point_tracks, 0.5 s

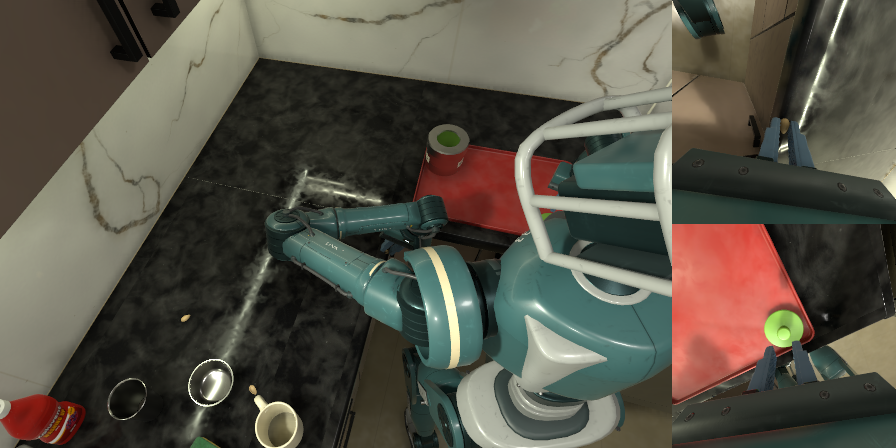R 535 -35 973, 7 53 84, 84 43 -34, 24. L 134 62 1042, -32 41 86, -91 -39 -15, 13. Base. Camera 927, -7 -54 -84
0: (584.1, 176.2, 0.872)
1: (552.2, 204.4, 0.980)
2: (571.1, 212.1, 0.966)
10: (410.3, 228.7, 0.939)
11: (382.1, 244.9, 1.039)
12: (393.6, 249.8, 1.044)
base: (0.000, 0.000, 0.000)

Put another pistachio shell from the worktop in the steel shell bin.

0: (584.0, 176.2, 0.872)
1: (552.1, 204.4, 0.981)
2: (571.0, 212.1, 0.966)
10: (403.9, 225.6, 0.937)
11: (380.8, 244.6, 1.040)
12: (392.5, 248.9, 1.042)
